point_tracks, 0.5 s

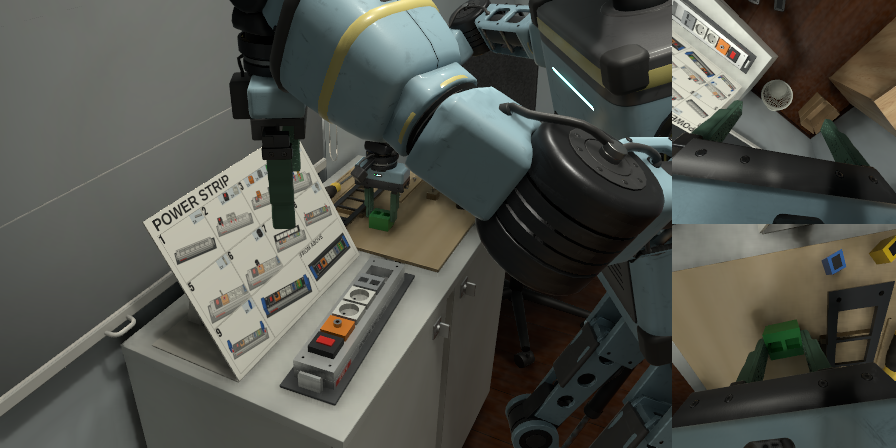R 102 -23 1431, 3 86 52, -91 -20 37, 45. L -49 -38 644, 2 86 51, 1 51 -86, 110. Base. Camera 753, -2 -86 -51
0: (381.3, 163.8, 1.369)
1: (394.5, 215.3, 1.419)
2: (367.2, 209.7, 1.443)
10: (278.3, 67.1, 0.583)
11: (282.3, 217.4, 0.589)
12: (289.8, 157.2, 0.700)
base: (0.000, 0.000, 0.000)

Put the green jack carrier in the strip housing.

0: (381.2, 139.1, 1.323)
1: (392.6, 192.8, 1.374)
2: (368.6, 188.2, 1.395)
10: (278.3, 67.2, 0.583)
11: (282.3, 217.5, 0.589)
12: (289.8, 157.3, 0.700)
